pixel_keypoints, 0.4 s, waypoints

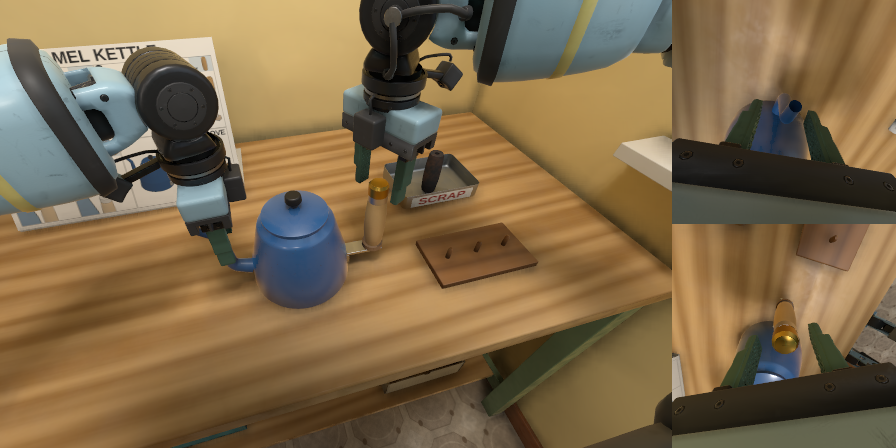R 62 -57 441, -1 71 71, 69 52 -51, 56. L -158 24 444, 0 71 70, -31 -67 68, 50. Camera 1231, 0 -71 -71

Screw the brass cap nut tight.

R563255407 L346359385376462413379513403
